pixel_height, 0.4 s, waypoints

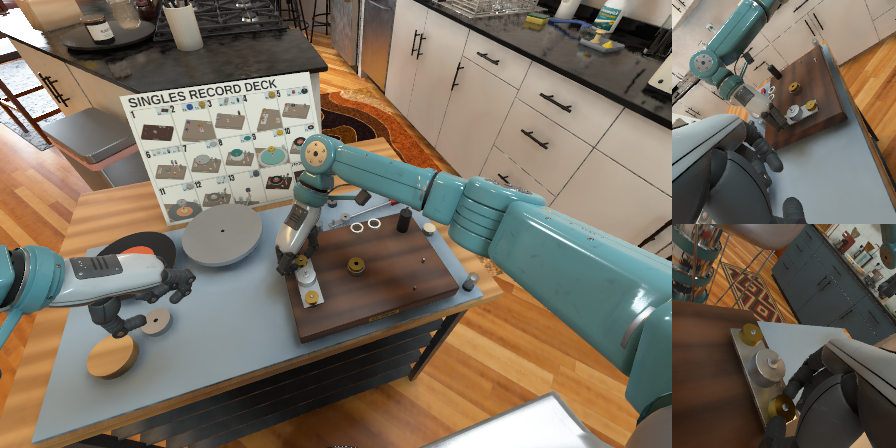R -72 501 336, 0 100 -1, -62 -1 -79, 11, tips 18 28 107, 17 65 108, 6 43 74. L -241 387 179, -1 100 0, -74 0 -68, 19, tips 17 -23 106, 17 -70 108, 6 -44 74. Base. Head -18 49. Camera 561, 0 75 66, 100 0 0

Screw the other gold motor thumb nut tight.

R300262059500509500489t500513494i502487493m500500497 L161311173500501500499t500500500i500500500m500500499 B500501500
